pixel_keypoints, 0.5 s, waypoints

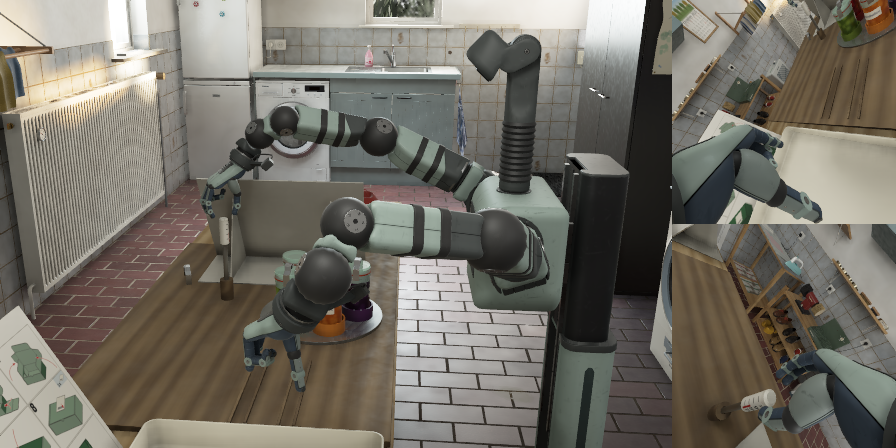R -264 -29 1643, 0 95 31, -95 9 -29, 39, tips 13 13 104, 20 65 106, 5 65 105, -8 34 55. L -87 211 987, 0 95 31, 81 18 -55, 55, tips 12 7 104, 12 -86 105, 5 -36 62, -8 -34 55. Base. Camera 720, 0 -95 -31

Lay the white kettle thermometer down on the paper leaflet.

R386431509403503509375507508t500500500i500500500m500500500r500500500 L435605500t500501500i500500500m500500499r500500500 B500500500
